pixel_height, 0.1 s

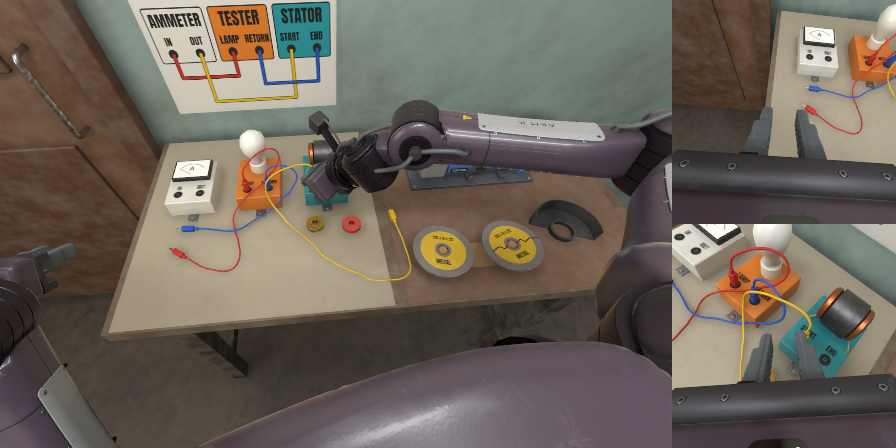R -48 459 456, -48 67 56, 63 -18 75, 24. L -407 391 230, -8 64 76, 99 -1 11, 24. Base. Head -21 54. Camera 598, 0 81 59, 100 0 0

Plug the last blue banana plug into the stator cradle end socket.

R296172148519464481500 L053252206500500500500 B500500500
